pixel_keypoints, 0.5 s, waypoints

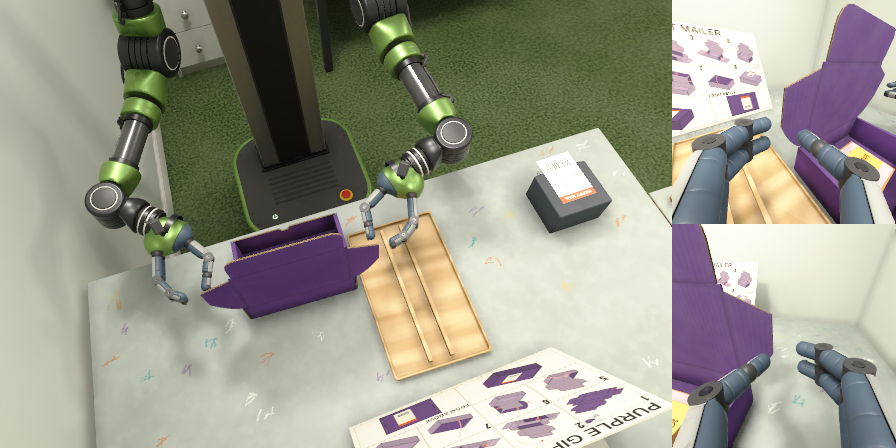R -265 122 893, 49 83 -26, -86 42 -28, 28, tips 0 -24 145, 12 21 146, -12 22 147. L 90 22 917, -33 92 -23, -93 -27 23, 28, tips 0 23 145, 12 -22 147, -12 -22 147. Base. Camera 974, -8 -47 -88

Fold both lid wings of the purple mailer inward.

R308555470367599491345633485t500500500i500500500m500500500 L574452477536528487562544482t500500500i500500500m500500500 B500500500
